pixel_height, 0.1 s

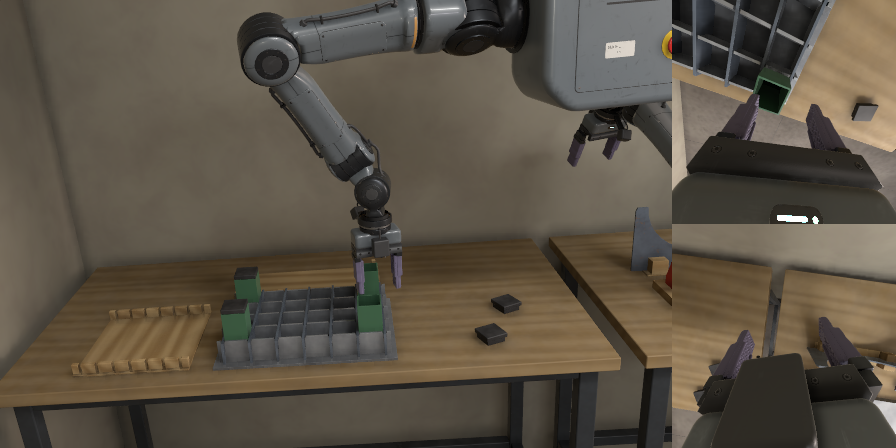R 607 452 1600, -11 90 42, 95 -2 30, 94. L 44 590 1238, 0 100 1, 98 0 20, 68. Base. Camera 742, -3 34 94, 100 8 0

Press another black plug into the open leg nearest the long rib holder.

R590155290 L402284144500495500500
